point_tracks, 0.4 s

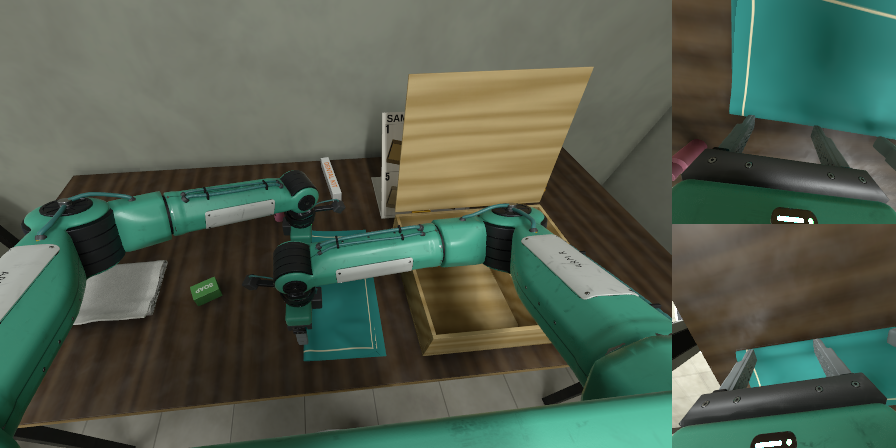R -73 214 682, 0 66 75, -7 -75 66, 84. L -83 66 809, -1 65 76, 5 76 -65, 84. Base. Head -6 49. Camera 687, 0 -66 -75
0: (297.5, 291.7, 0.592)
1: (302.2, 341.5, 0.647)
2: (302.3, 297.1, 0.716)
10: (300.2, 217.9, 0.718)
11: (303.4, 264.3, 0.775)
12: (304.0, 232.7, 0.843)
base: (0.000, 0.000, 0.000)
head: (-0.099, 0.848)

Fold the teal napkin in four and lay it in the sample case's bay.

0: (298.8, 297.4, 0.609)
1: (303.0, 345.2, 0.665)
2: (303.3, 301.3, 0.733)
10: (300.8, 224.3, 0.736)
11: (303.7, 269.2, 0.793)
12: (304.6, 237.9, 0.861)
